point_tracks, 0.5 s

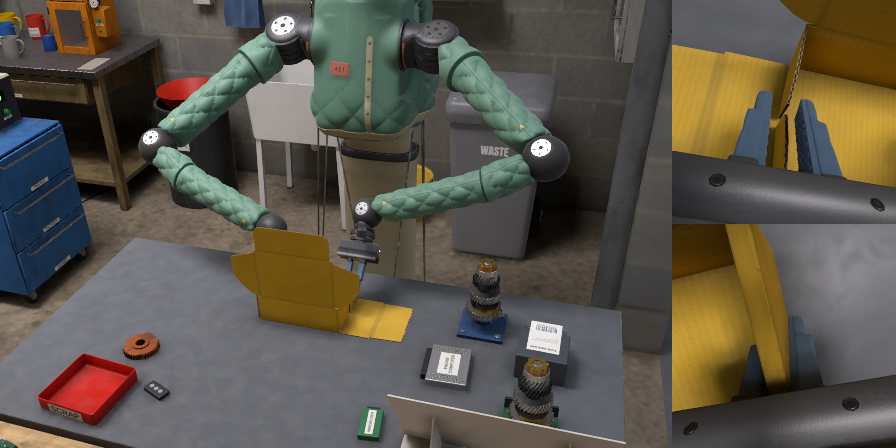R -192 217 1987, -6 97 23, -95 -13 29, 9. L 44 167 1904, -21 95 -23, -94 -14 30, 20. Base. Camera 2032, -4 -86 -51
0: (269.5, 258.6, 1.960)
1: (272.6, 299.7, 1.983)
2: (263.2, 298.1, 1.991)
10: (359.9, 242.2, 1.932)
11: (344.0, 282.8, 1.910)
12: (357.9, 285.2, 1.898)
base: (0.000, 0.000, 0.000)

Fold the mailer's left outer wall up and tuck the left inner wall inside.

0: (269.9, 259.5, 1.963)
1: (271.6, 300.3, 1.986)
2: (265.1, 299.2, 1.992)
10: (386.3, 244.7, 1.850)
11: (371.9, 286.9, 1.868)
12: (386.3, 290.0, 1.857)
